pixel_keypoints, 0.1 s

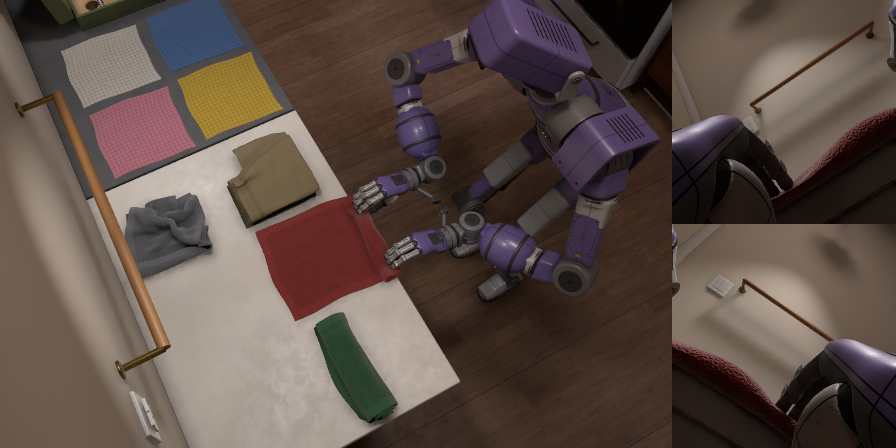R 78 -37 1814, -75 61 28, -46 -16 -87, 38, tips 15 20 124, 21 73 126, 4 74 126, -12 73 122. L 152 90 1754, -77 55 31, 46 16 87, 38, tips 15 -20 124, 21 -73 126, 4 -74 125, -12 -74 122. Base. Camera 2415, 0 -44 -90

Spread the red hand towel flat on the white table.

R562439502530482497524476501t500505500i500493500m500494500r500494500 L594513502559552497552548501t500496500i500506500m500505500r500506500
